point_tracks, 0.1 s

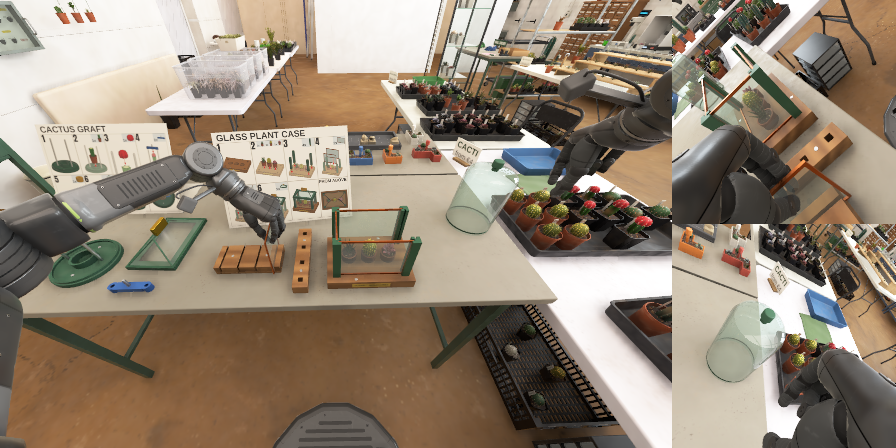R 413 -75 421, 0 72 70, 47 -61 63, 16, tips 15 25 124, 15 69 126, 6 43 74, -10 40 66, -22 39 60. L -170 34 571, 2 72 69, -99 -7 10, 0, tips 15 -39 125, 21 -55 125, 4 -52 125, -13 -50 122, -27 -51 110. Base. Head -1 40. Camera 537, 0 -72 -69
0: (609.5, 115.7, 0.337)
1: (556.5, 187.8, 0.409)
2: (553.7, 178.3, 0.432)
3: (0.015, 0.025, 0.124)
4: (0.015, 0.069, 0.126)
5: (0.006, 0.043, 0.074)
6: (-0.010, 0.040, 0.066)
7: (-0.022, 0.039, 0.060)
10: (256.2, 198.9, 0.488)
11: (264.7, 236.0, 0.572)
12: (272.3, 236.7, 0.570)
13: (0.015, -0.039, 0.125)
14: (0.021, -0.055, 0.125)
15: (0.004, -0.052, 0.125)
16: (-0.013, -0.050, 0.122)
17: (-0.027, -0.051, 0.110)
base: (0.000, 0.000, 0.000)
head: (-0.012, 0.700)

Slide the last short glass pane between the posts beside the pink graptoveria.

0: (609.5, 115.7, 0.337)
1: (556.5, 187.8, 0.409)
2: (553.7, 178.2, 0.432)
4: (0.015, 0.068, 0.126)
7: (-0.021, 0.039, 0.060)
10: (254.4, 193.0, 0.478)
11: (263.3, 231.8, 0.562)
12: (271.2, 232.4, 0.560)
13: (0.016, -0.049, 0.121)
14: (0.021, -0.050, 0.123)
15: (0.004, -0.050, 0.125)
16: (-0.012, -0.048, 0.122)
17: (-0.027, -0.050, 0.110)
head: (-0.013, 0.700)
